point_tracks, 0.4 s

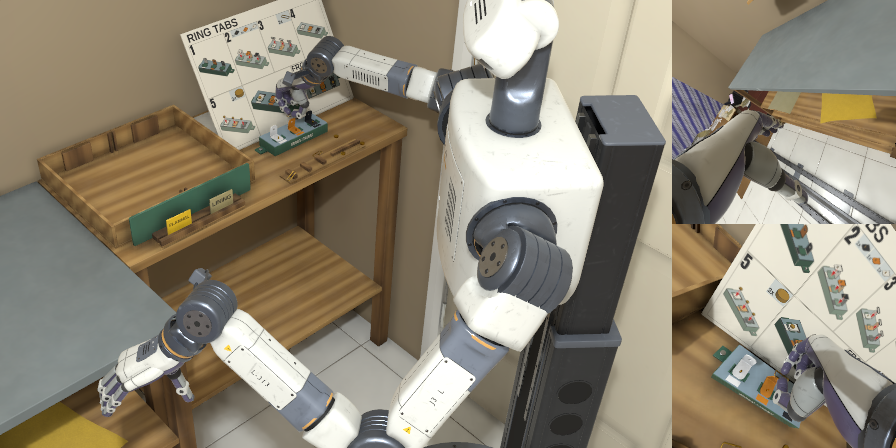R -109 -265 2156, -1 78 62, -71 -44 54, 1, tips 18 34 107, 19 54 108, 6 44 65, -10 41 58, -22 41 53. L -290 268 1369, -2 78 62, 100 -2 5, 96, tips 15 12 123, 21 -106 124, 4 -106 125, -13 -107 122, -28 -104 102. Camera 1978, 2 -78 -62
0: (289.6, 71.1, 2.082)
1: (293.5, 116.3, 2.151)
2: (287.7, 113.1, 2.162)
3: (0.018, 0.034, 0.107)
4: (0.019, 0.054, 0.108)
5: (0.006, 0.044, 0.065)
6: (-0.010, 0.041, 0.058)
7: (-0.022, 0.041, 0.053)
10: (139.2, 341.5, 1.295)
11: (186.2, 394.3, 1.372)
12: (111.0, 396.5, 1.366)
13: (0.015, 0.012, 0.123)
14: (0.021, -0.106, 0.124)
15: (0.004, -0.106, 0.125)
16: (-0.013, -0.107, 0.122)
17: (-0.028, -0.104, 0.102)

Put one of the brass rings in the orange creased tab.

0: (290.1, 74.0, 2.087)
1: (293.8, 118.9, 2.156)
2: (288.4, 115.8, 2.168)
3: (0.018, 0.037, 0.104)
4: (0.020, 0.050, 0.106)
7: (-0.021, 0.040, 0.053)
10: (139.4, 341.6, 1.294)
11: (186.4, 394.4, 1.372)
12: (111.2, 396.6, 1.366)
